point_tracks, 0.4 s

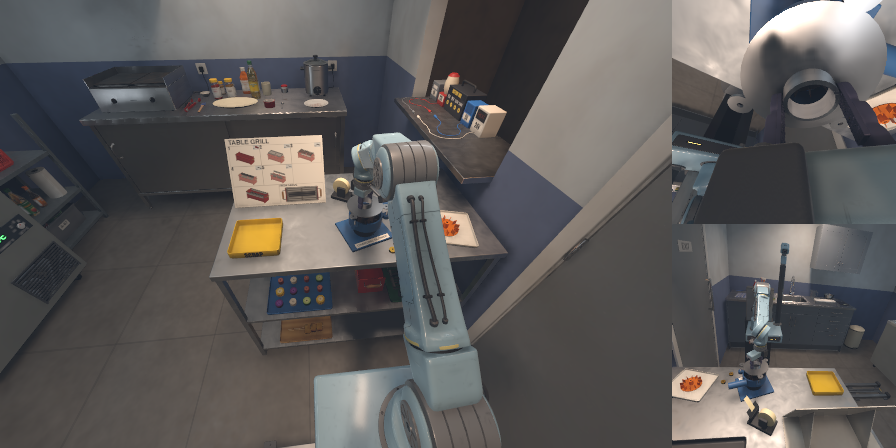R 93 -70 874, -1 71 70, 62 -55 56, 51. Base. Head -6 44. Camera 1583, 0 -72 -70
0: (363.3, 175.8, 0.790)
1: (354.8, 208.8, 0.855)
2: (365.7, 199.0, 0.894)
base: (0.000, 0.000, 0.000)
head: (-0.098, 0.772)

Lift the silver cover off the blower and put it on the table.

0: (340.7, 176.1, 0.757)
1: (334.0, 209.5, 0.825)
2: (346.1, 200.9, 0.858)
